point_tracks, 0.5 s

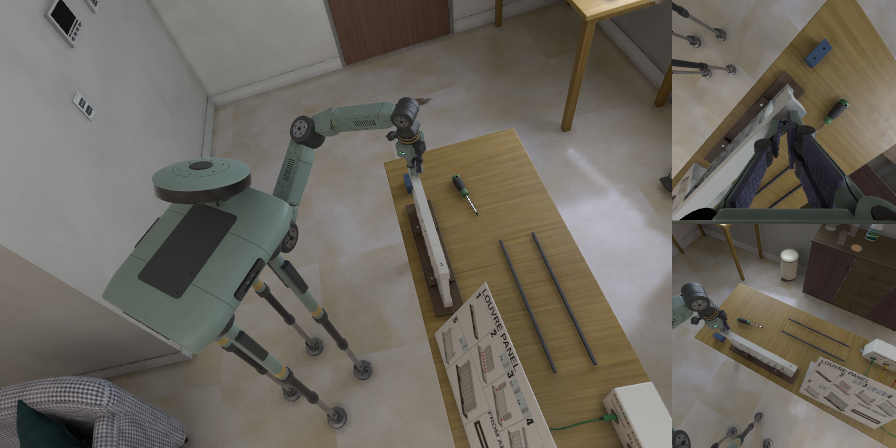R 263 -183 1438, 26 56 79, 61 -73 31, 8. Base. Camera 2170, -26 -56 -79
0: (409.3, 143.0, 1.343)
1: (411.3, 171.2, 1.434)
2: (416.0, 165.4, 1.443)
base: (0.000, 0.000, 0.000)

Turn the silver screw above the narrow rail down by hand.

0: (408.7, 143.4, 1.343)
1: (410.5, 170.0, 1.438)
2: (415.6, 167.1, 1.439)
